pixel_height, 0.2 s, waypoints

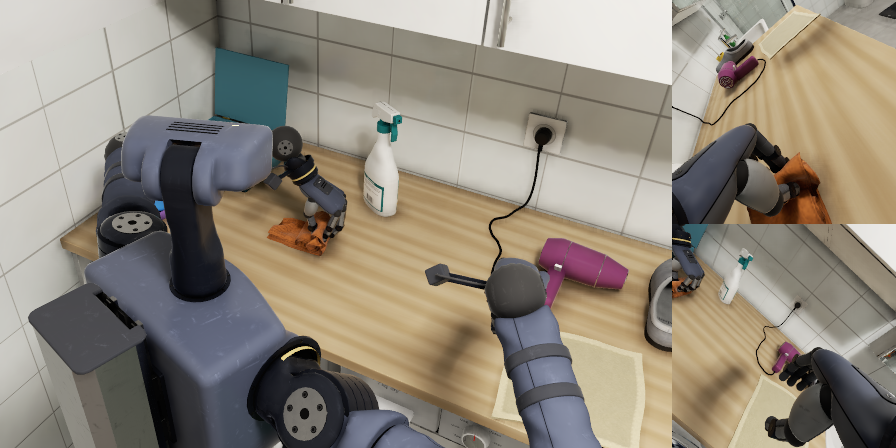R 261 746 780, 8 97 22, 33 -23 92, 50, tips 15 14 124, 21 79 125, 4 79 125, -12 80 121, -28 81 110. L -16 934 1203, -6 100 2, -94 -6 35, 7, tips 16 -26 124, 20 -48 125, 5 -48 126, -13 -48 122, -28 -49 110. Base. Camera 980, 1 60 80, 100 -1 0

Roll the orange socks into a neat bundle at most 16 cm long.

R500308234500500500501t500500500i500500500m500500500r500500500l500500500 L313219072495511488493t504458482i498522488m501512493r500501499l500500500 B500500500
